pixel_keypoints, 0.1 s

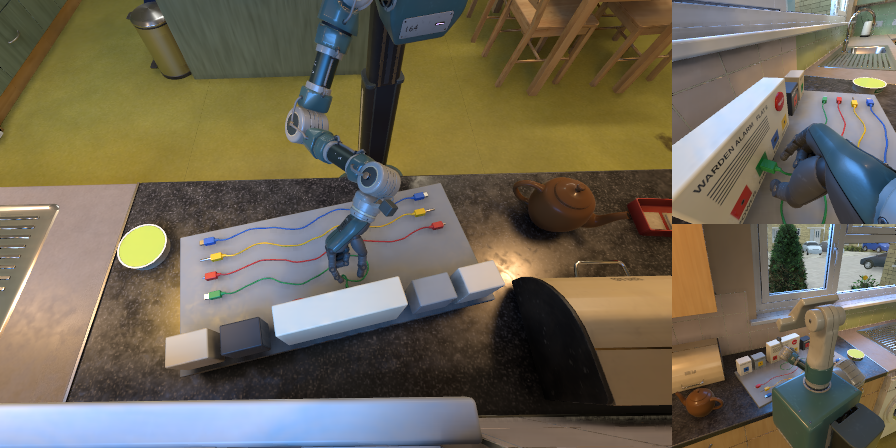R 32 116 705, 19 91 37, -96 25 -11, 18, tips 15 24 125, 15 70 125, 7 44 73, -10 40 66, -21 39 59. Base. Camera 769, -3 -46 -89

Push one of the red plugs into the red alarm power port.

R506483487531546495514559488t500500500i500500500m500500502r500500500l500501499 B500500500
